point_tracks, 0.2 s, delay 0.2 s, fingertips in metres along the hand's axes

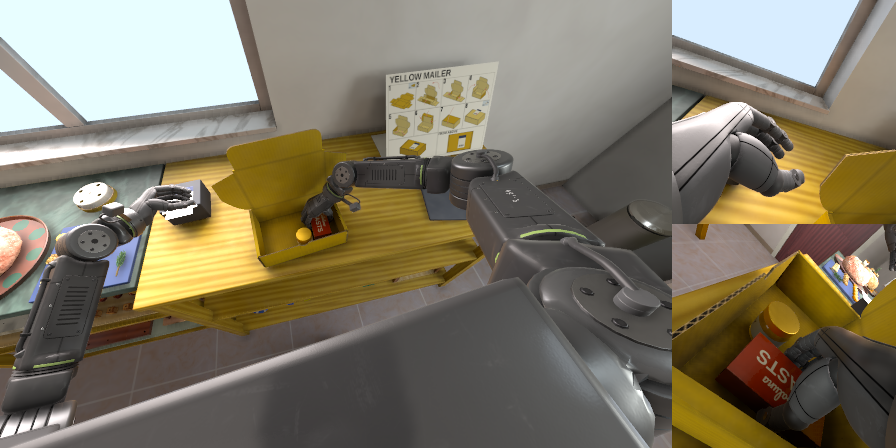R -54 -4 717, 0 53 85, -95 26 -16, 50, tips 13 7 105, 18 69 105, 3 69 105, -10 68 102, -23 67 91. L -373 -66 563, 75 -14 65, 52 72 -45, 22, tips 13 -22 105, 18 -57 105, 3 -57 105, -11 -57 102, -23 -59 92. Base. Head -17 58. Camera 632, 0 -53 -85
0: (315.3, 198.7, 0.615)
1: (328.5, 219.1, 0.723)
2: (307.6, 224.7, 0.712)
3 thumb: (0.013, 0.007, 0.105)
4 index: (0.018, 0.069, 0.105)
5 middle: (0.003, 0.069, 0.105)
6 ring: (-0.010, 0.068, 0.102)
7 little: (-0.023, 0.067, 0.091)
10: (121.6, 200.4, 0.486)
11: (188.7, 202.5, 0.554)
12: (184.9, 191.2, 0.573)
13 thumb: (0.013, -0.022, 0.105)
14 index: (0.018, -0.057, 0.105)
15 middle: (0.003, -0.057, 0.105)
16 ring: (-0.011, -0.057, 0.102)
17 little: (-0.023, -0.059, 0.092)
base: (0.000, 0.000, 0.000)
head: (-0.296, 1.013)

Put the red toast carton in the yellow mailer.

0: (315.3, 199.0, 0.616)
1: (328.8, 219.1, 0.724)
2: (307.3, 224.9, 0.713)
3 thumb: (0.013, 0.005, 0.105)
4 index: (0.018, 0.071, 0.106)
5 middle: (0.004, 0.071, 0.105)
6 ring: (-0.011, 0.070, 0.102)
7 little: (-0.022, 0.069, 0.091)
10: (121.6, 200.4, 0.486)
11: (188.7, 202.5, 0.554)
12: (184.9, 191.2, 0.572)
16 ring: (-0.011, -0.057, 0.103)
head: (-0.298, 1.011)
